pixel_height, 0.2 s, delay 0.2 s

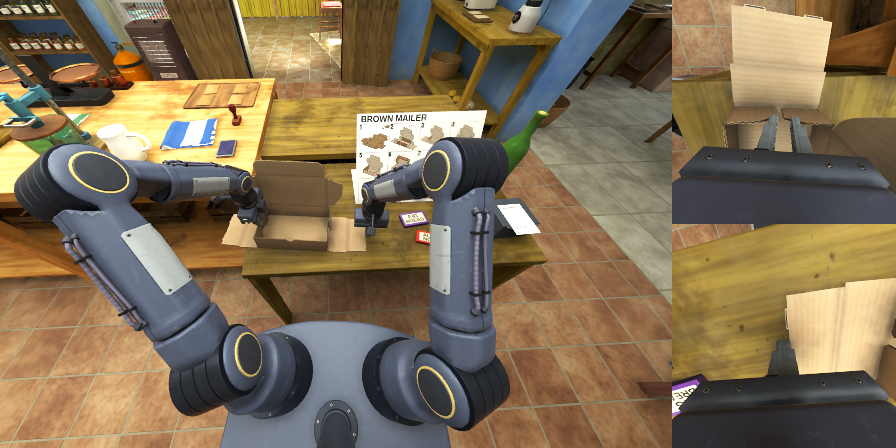R 117 694 451, 1 100 0, -100 1 6, 0. L -272 643 476, 0 99 14, 6 -14 99, 19. Base. Head 2 54. Camera 705, 0 81 58, 100 0 0

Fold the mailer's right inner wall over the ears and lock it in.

R365230032500500501501 L260221050498500499503 B500500500 E501500
